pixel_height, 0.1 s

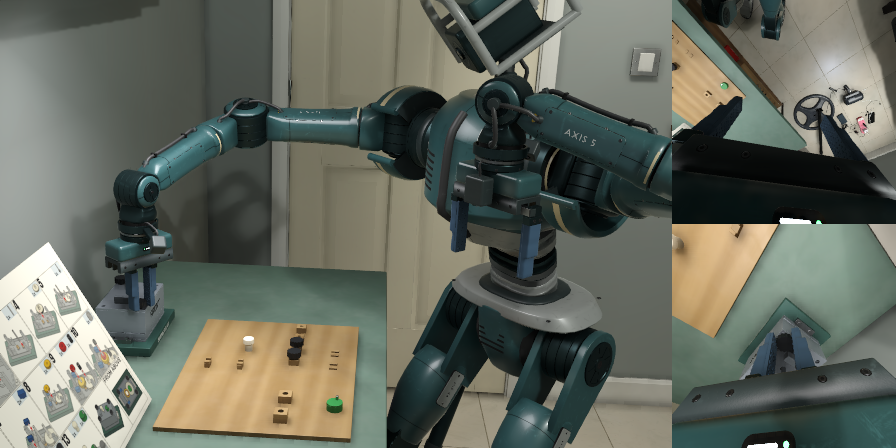R -332 574 1342, 0 100 1, -66 0 -75, 22. L 219 357 1026, 0 100 0, 60 0 -80, 110. Base. Camera 671, 1 30 95, 100 -3 0

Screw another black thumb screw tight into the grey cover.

R139300099500562501494 L489254314 B500500500
